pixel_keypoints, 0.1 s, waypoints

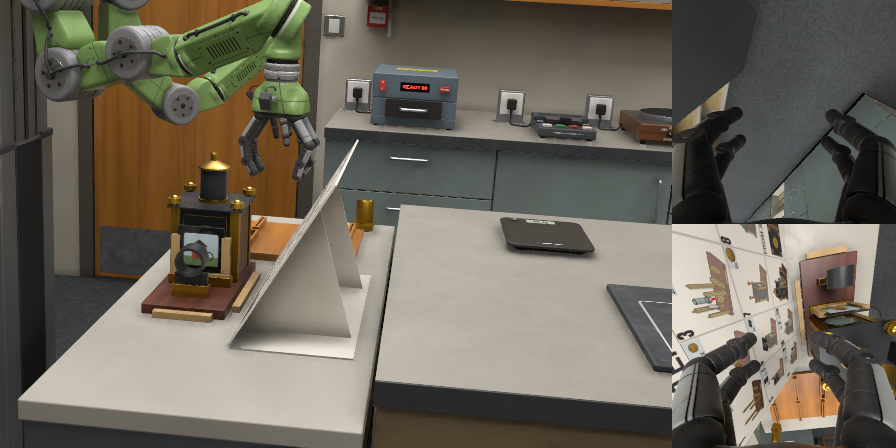R -99 -94 1585, -5 97 25, -97 -11 21, 59, tips 18 -38 147, 18 37 147, -18 38 147, -18 -38 147. L -127 -230 2440, 13 94 31, -30 -26 92, 93, tips 18 54 147, 18 -54 146, -18 -54 147, -18 54 147. Base. Camera 543, 6 -97 -25

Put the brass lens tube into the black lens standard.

R445311500466420500418413501t500500500i500500500m500500500r500500500 L445301497448364494456373501t500488500i500511500m500511500r500490500 B500500500
